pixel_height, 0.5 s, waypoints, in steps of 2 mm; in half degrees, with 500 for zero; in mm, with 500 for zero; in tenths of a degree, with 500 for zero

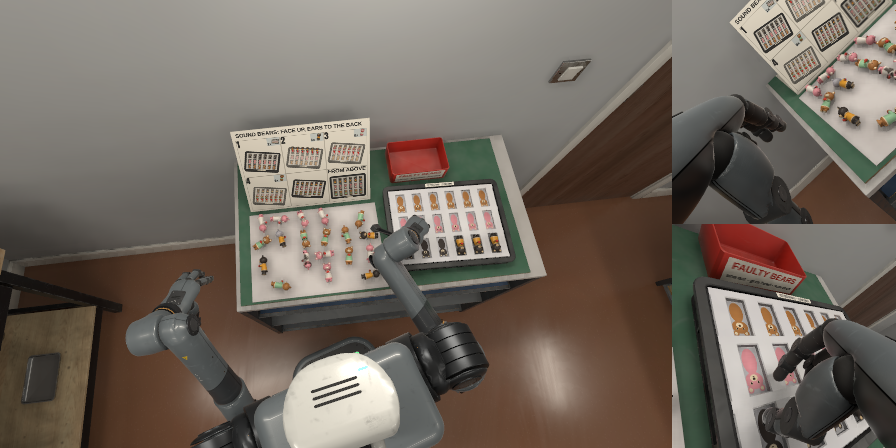R 221 1123 389, 0 100 0, 64 0 77, 16, tips 17 24 123, 26 69 125, 6 44 74, -13 40 66. L -360 982 162, 1 100 0, -6 0 -100, 96, tips 17 13 122, 29 -106 123, 6 -107 125, -18 -107 121. Base. Camera 2093, -1 93 36, 100 1 0

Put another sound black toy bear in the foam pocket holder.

R378232480500453501500t499500501i500501500m500500499r500500500 L200299556 B500500500
